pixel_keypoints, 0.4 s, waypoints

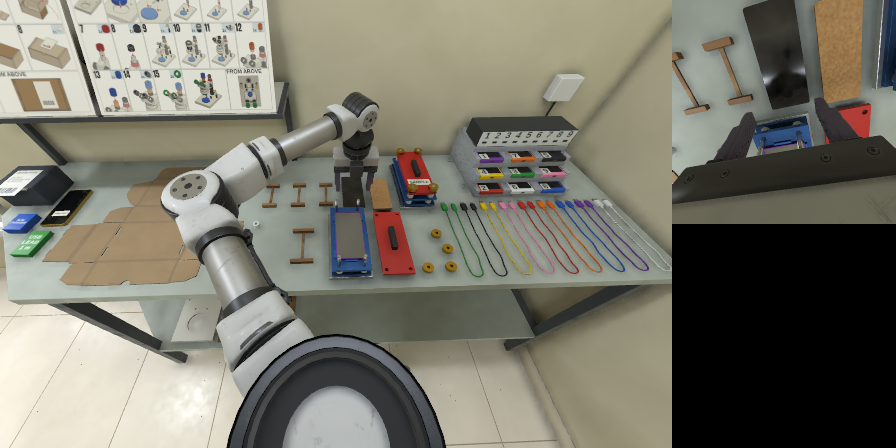R 49 -108 718, -1 58 81, 100 -2 2, 76. Base. Head 0 50. Camera 568, 0 -64 -77

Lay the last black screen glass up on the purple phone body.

R519386602501437581531436581 E501500
